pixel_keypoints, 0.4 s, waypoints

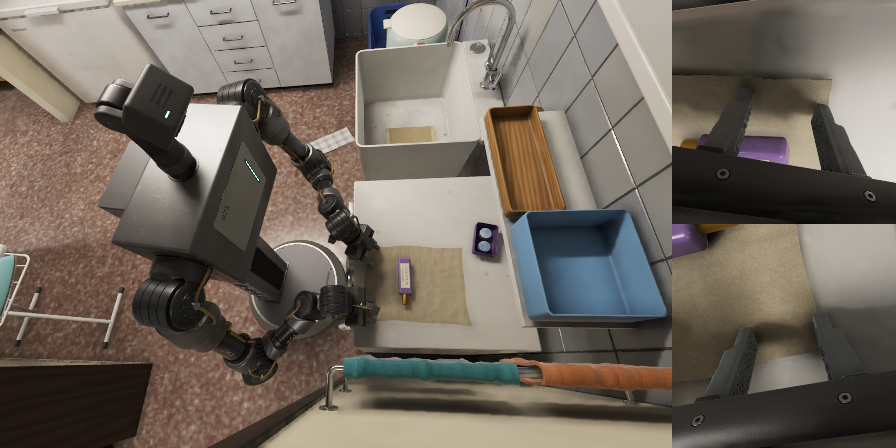R 113 275 988, 57 33 75, -2 92 -39, 50. L 127 106 1059, 53 50 68, 39 -86 32, 51. Base. Camera 1042, -12 -39 -91

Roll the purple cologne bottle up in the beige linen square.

R514620504534611504535645504 L519522504540532503532559504 B500500500
